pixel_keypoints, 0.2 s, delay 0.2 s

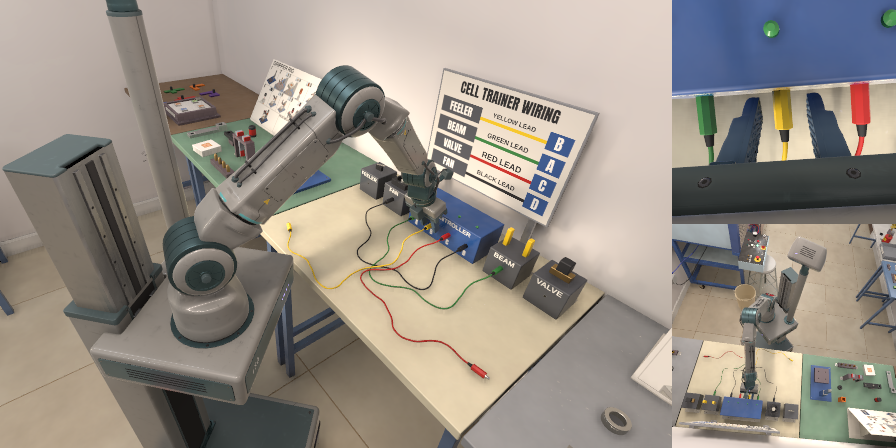R 275 1 1117, 31 58 75, 61 48 -63, 34. Base. Camera 1555, 4 -81 -59

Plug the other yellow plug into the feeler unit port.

R579452478576485481591497482 B500500500
